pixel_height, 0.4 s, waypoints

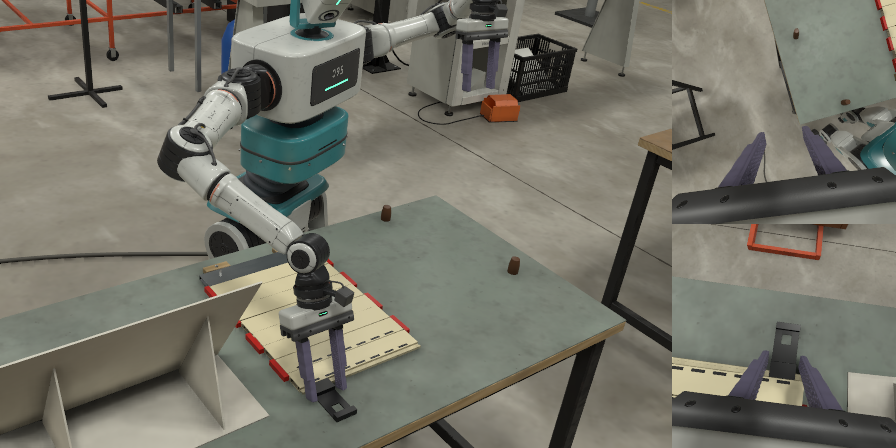R 61 988 1093, 19 94 -28, -83 0 -56, 54. L 421 683 1921, 8 98 -16, -89 0 -46, 65. Base. Camera 1006, 4 50 86, 100 -8 0

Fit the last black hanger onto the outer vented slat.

R328357077500499501500 L478084322 B500500500
